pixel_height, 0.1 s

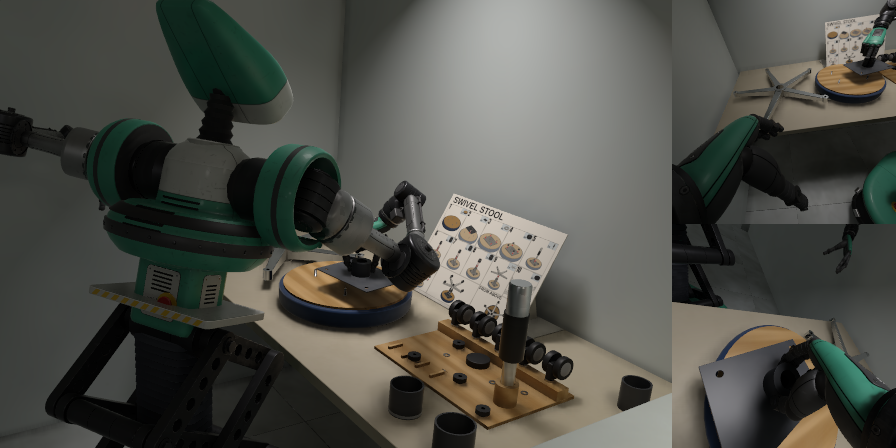R 98 626 1699, -1 100 -1, -98 -1 21, 40, tips 14 19 124, 23 74 126, 5 74 126, -10 43 56, -22 42 51. L -550 532 1847, 33 88 -35, -71 -1 -70, 96, tips 15 12 123, 21 -106 124, 4 -106 125, -12 -107 122, -28 -104 102. Base. Camera 761, 2 29 96, 100 -5 0

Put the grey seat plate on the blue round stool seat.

R369260134501510499485t506550477i497473492m501473489r500500500l500500500 L121202230500500500500 B500500500
